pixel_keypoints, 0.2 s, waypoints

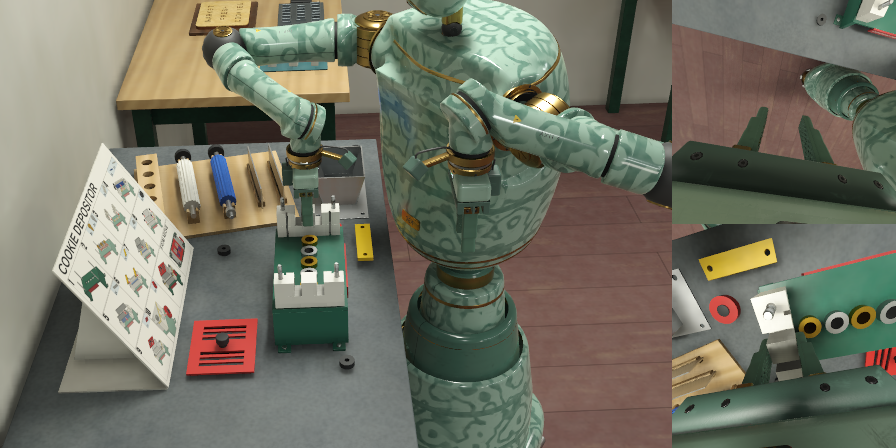R -56 -19 1819, 2 83 56, 4 56 -83, 31. L 198 16 1399, 3 83 56, -2 -56 83, 42. Base. Camera 1125, -2 -83 -56

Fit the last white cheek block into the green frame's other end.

R468407501471477498471493504 L631413500 B500500500
